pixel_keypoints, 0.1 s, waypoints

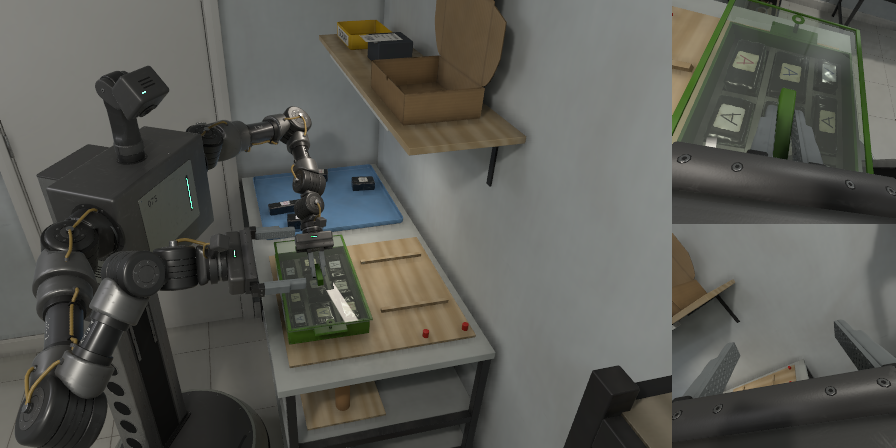R -78 61 983, 97 -8 24, 21 74 -64, 110. L -52 145 1590, 15 95 -27, -98 11 -16, 18. Base. Camera 1919, 0 -84 -55

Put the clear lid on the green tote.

R391557500 L476515502476574503486572501 B500500500
